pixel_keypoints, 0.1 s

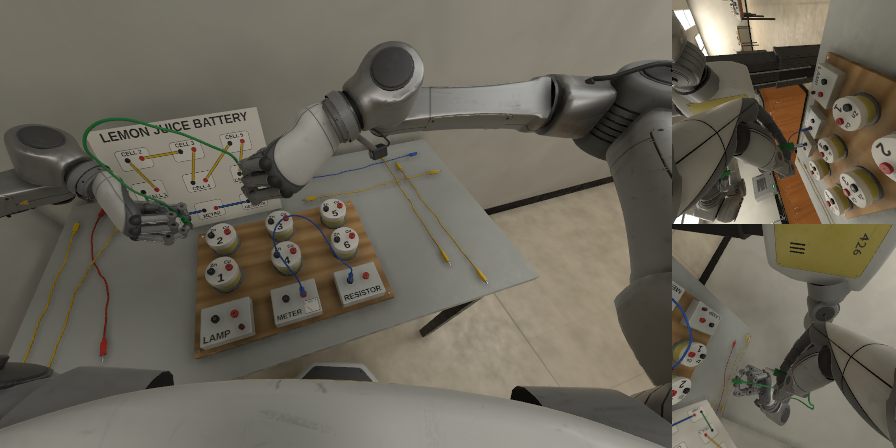R -130 -68 368, -84 7 53, -29 77 -57, 0, tips 18 40 123, 19 60 124, 7 48 68, -11 47 60. L -296 -5 490, 76 7 65, -34 -80 49, 0, tips 18 -42 122, 19 -63 123, 7 -49 68, -11 -46 60. Base. Camera 617, 0 -59 -81

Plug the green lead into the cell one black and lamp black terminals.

R445411510390430502383443501t500512495i502489494m500500501r500500500 L236498474324496483324511475t500489496i502512494m500501501r500500500 B500500500
